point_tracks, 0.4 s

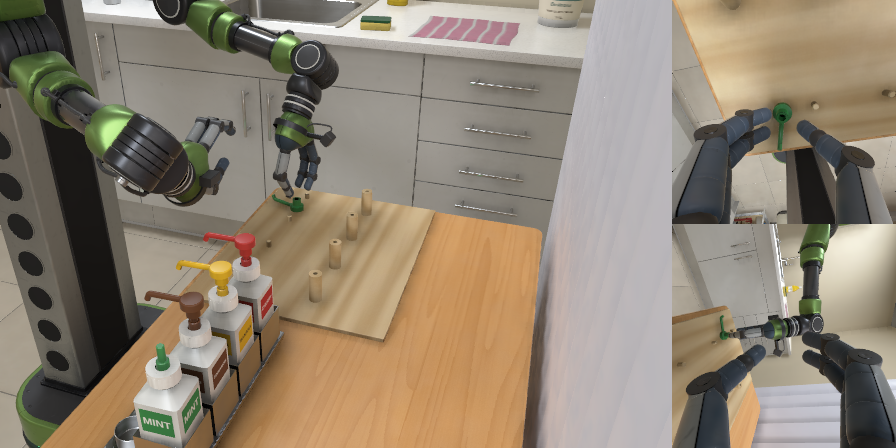R -182 -122 1014, 28 -43 86, 8 -88 -47, 40, tips 0 -29 145, 12 28 146, -12 28 146. L -78 -76 1258, 0 86 50, -55 42 -72, 28, tips 0 23 146, 12 -22 147, -12 -22 147. Base. Camera 1394, 1 -86 -50
0: (184.5, 173.7, 0.911)
1: (221.1, 163.8, 1.027)
2: (221.0, 128.8, 1.000)
3: (0.000, -0.029, 0.145)
4: (0.012, 0.028, 0.146)
5: (-0.012, 0.028, 0.146)
10: (293.5, 127.7, 1.198)
11: (288.1, 189.1, 1.241)
12: (302.5, 180.2, 1.276)
13: (0.000, 0.023, 0.146)
14: (0.012, -0.022, 0.147)
15: (-0.012, -0.022, 0.147)
base: (0.000, 0.000, 0.000)

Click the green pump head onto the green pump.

0: (176.9, 173.0, 0.900)
1: (217.7, 158.9, 1.014)
2: (214.7, 123.7, 0.984)
10: (293.5, 130.6, 1.201)
11: (288.1, 191.9, 1.244)
12: (302.6, 182.7, 1.279)
